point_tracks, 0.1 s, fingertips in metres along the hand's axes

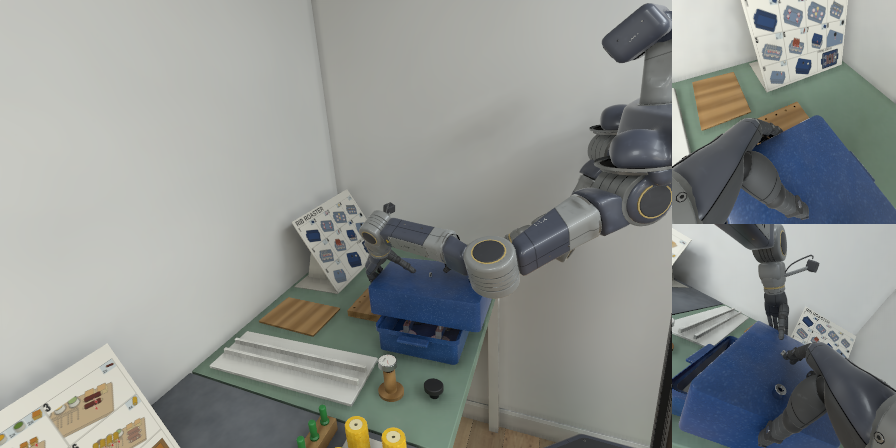R 352 146 1060, -31 88 37, -81 -45 39, 96, tips 15 -16 122, 24 106 124, 6 106 125, -10 40 66, -22 39 60. L 174 140 1153, 69 58 44, 64 -19 -74, 96, tips 15 12 123, 21 -109 123, 4 -109 125, -12 -108 121, -28 -105 102. Base. Camera 694, -13 -94 -33
0: (486.9, 238.7, 1.016)
1: (487.5, 288.5, 1.037)
2: (446.9, 266.9, 1.082)
3 thumb: (0.015, -0.016, 0.122)
4 index: (0.024, 0.106, 0.124)
5 middle: (0.006, 0.106, 0.125)
6 ring: (-0.010, 0.040, 0.066)
7 little: (-0.022, 0.039, 0.060)
10: (368.0, 248.4, 1.100)
11: (410.4, 268.8, 1.110)
12: (380.3, 273.0, 1.196)
13 thumb: (0.015, 0.012, 0.123)
14 index: (0.021, -0.109, 0.123)
15 middle: (0.004, -0.109, 0.125)
16 ring: (-0.012, -0.108, 0.121)
17 little: (-0.028, -0.105, 0.102)
base: (0.000, 0.000, 0.000)

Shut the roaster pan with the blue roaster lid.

0: (483.2, 238.4, 1.020)
1: (483.7, 288.0, 1.042)
2: (443.5, 266.4, 1.087)
3 thumb: (0.015, -0.012, 0.123)
5 middle: (0.006, 0.107, 0.125)
7 little: (-0.021, 0.039, 0.060)
10: (370.9, 248.9, 1.096)
11: (413.3, 269.4, 1.106)
12: (383.6, 273.6, 1.191)
14 index: (0.021, -0.105, 0.124)
15 middle: (0.004, -0.106, 0.125)
16 ring: (-0.012, -0.107, 0.122)
